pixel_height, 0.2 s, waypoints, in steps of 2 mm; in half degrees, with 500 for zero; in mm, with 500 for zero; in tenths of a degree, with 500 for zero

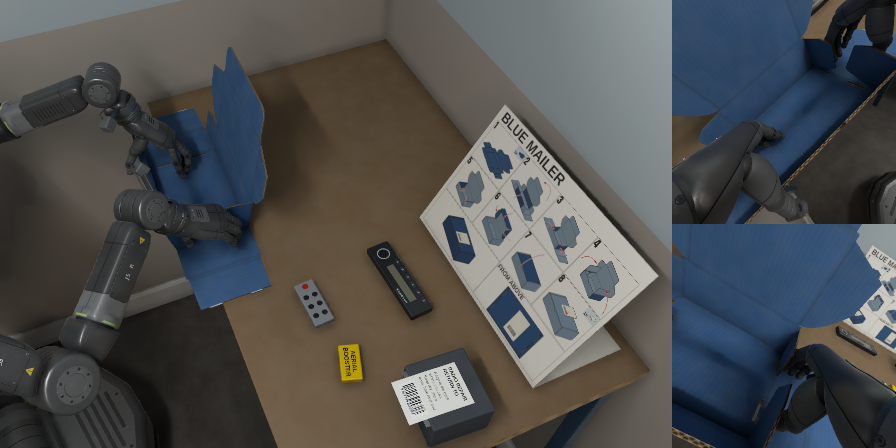R -253 1052 808, -6 98 17, 92 -1 39, 62, tips 15 8 124, 21 85 125, 4 86 125, -12 86 122, -27 87 109. L -390 1051 987, -16 97 -19, -97 -19 -12, 96, tips 16 8 123, 21 -102 125, 4 -109 124, -13 -104 122, -28 -104 103. Base. Camera 1941, 0 78 62, 100 0 0

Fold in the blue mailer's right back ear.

R206225444500500500508t500496500i501505500m500504500r500503500l500503499 L156175437497500506500t500500500i500497499m499485497r501499500l500500499 B500500500
